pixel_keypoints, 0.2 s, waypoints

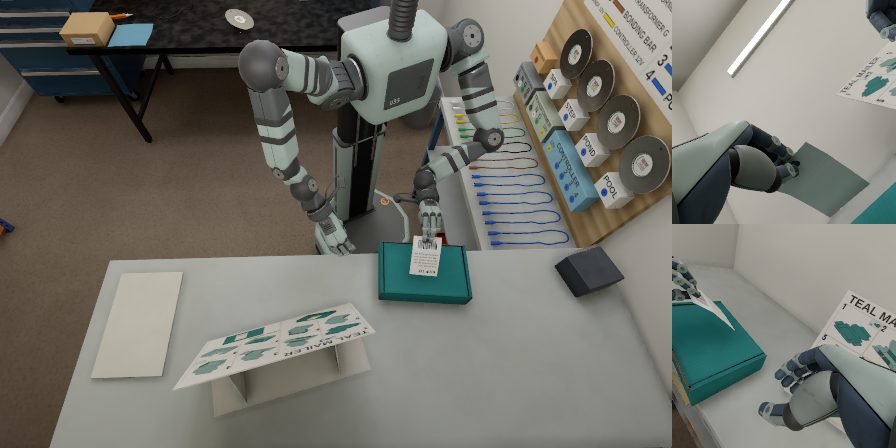R 33 46 948, 39 34 85, 31 82 -47, 30, tips 12 18 105, 18 61 106, 4 61 105, -11 61 102. L 248 41 950, -4 100 -6, 3 7 100, 0, tips 11 -37 103, 19 -43 105, 3 -44 104, -8 -36 47. Base. Camera 1874, 0 -50 -86

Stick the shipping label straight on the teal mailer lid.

R493501500509514498514533502t500500500i500500500m500499499r500500500 L590456501588521504591520495t504475486i497516491m501512492r500500500 B500500500
